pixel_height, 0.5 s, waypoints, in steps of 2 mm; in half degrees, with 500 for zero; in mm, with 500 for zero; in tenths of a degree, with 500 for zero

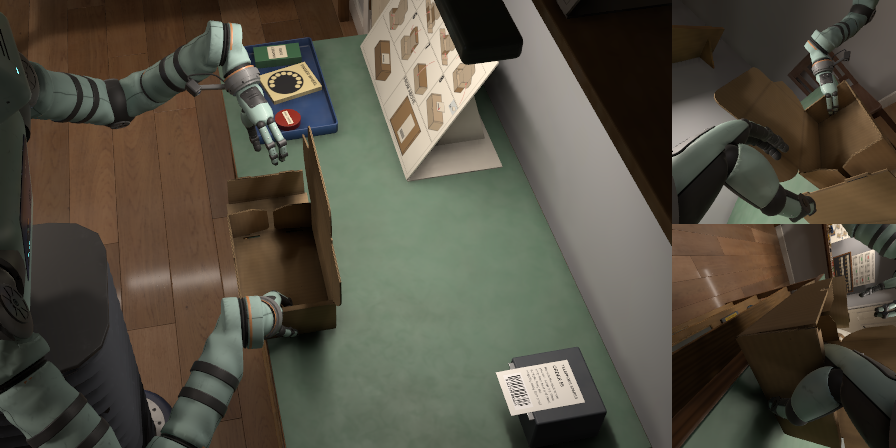R -86 1279 895, 49 87 5, -13 2 99, 5, tips 11 31 103, 17 49 104, 3 49 104. L -133 1148 1180, 18 95 -27, -55 32 77, 57, tips 13 -5 105, 18 -74 105, 3 -74 105. Base. Camera 2095, -1 75 66, 100 1 0

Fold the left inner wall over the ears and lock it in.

R291328406500500500495t503512496i500496499m500496498 L266153462471528486501t500500500i500500500m500501500 B500500500
